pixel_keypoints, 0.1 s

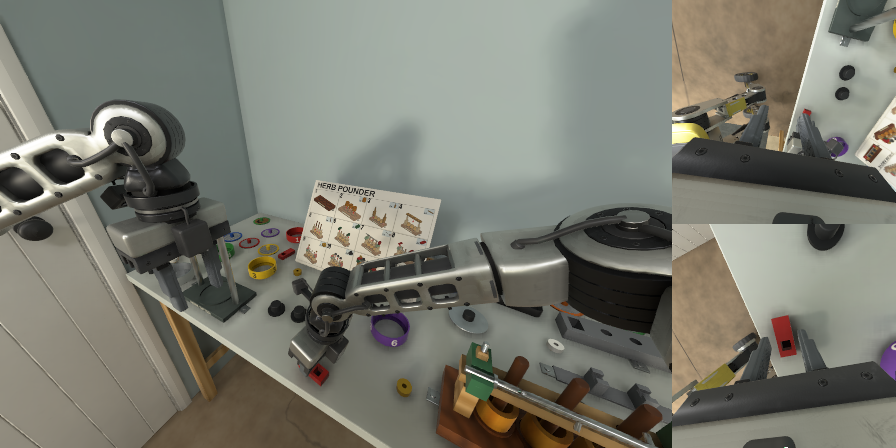R -44 268 444, -20 80 56, 61 -34 71, 38. L -199 94 324, 0 90 44, 51 -38 78, 43. Base. Camera 477, 0 -90 -44

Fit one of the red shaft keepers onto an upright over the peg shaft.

R488656509 B500500500
